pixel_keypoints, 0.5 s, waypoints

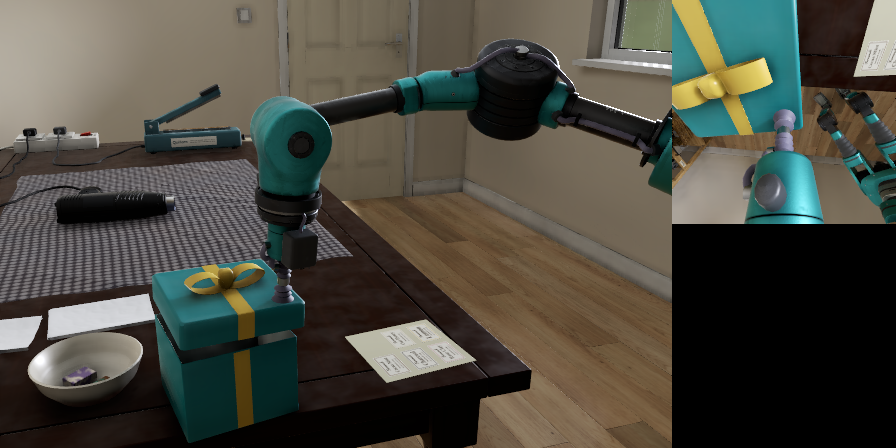R -60 83 701, -8 94 34, 84 -12 53, 0. Camera 441, -1 -95 -32

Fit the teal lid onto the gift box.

R452475507438629507454624507
